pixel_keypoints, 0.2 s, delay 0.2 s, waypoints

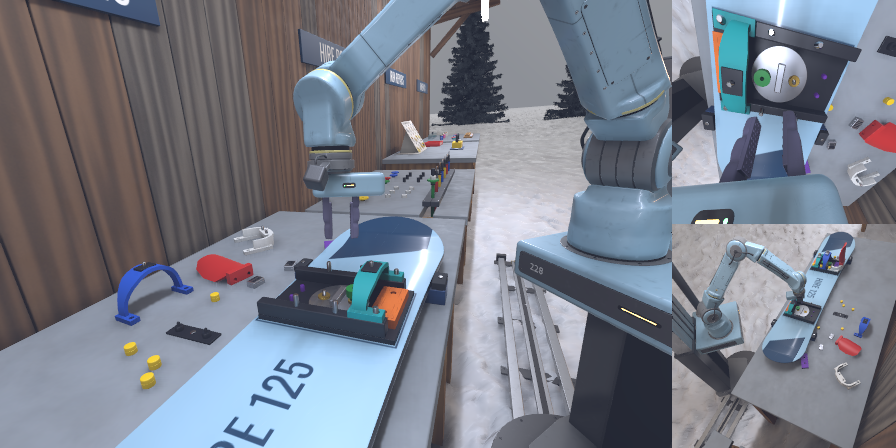R -5 10 514, 2 98 18, -100 3 -2, 27. Base. Camera 325, -7 -95 -30

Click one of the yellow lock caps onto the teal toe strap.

R463414573480518603454527561 B500500499
